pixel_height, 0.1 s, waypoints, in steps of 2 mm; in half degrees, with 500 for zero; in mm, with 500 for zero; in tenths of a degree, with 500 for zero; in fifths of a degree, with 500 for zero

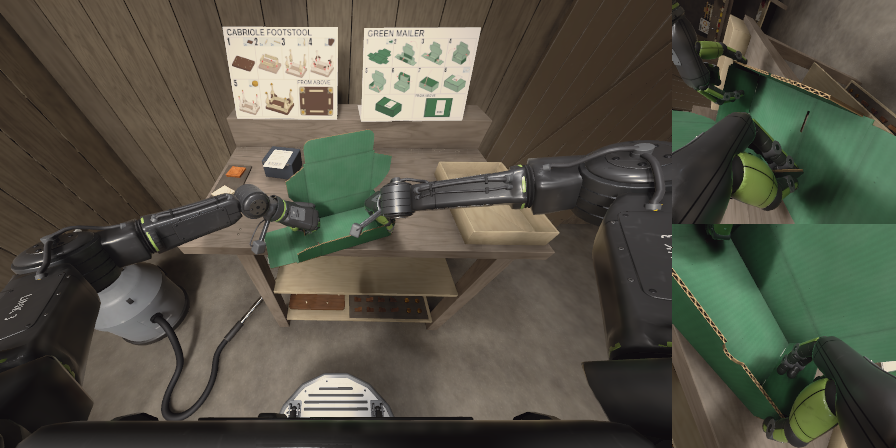R 137 495 444, 38 92 14, -45 5 89, 53, tips 14 12 124, 24 78 125, 7 83 125, -10 41 58, -21 40 53. L -84 530 441, 1 90 43, -100 0 3, 0, tips 14 -32 124, 22 -42 123, 5 -44 122, -10 -43 56, -22 -41 52. Base. Head 0 49. Camera 1409, 0 75 66, 100 0 0

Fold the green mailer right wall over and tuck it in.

R381220456501500502498t501503500i500501500m499498500r500500503l500500502 L307232433498501500500t508456477i494515492m499511492r499500500l500499500 B500500500 E501496
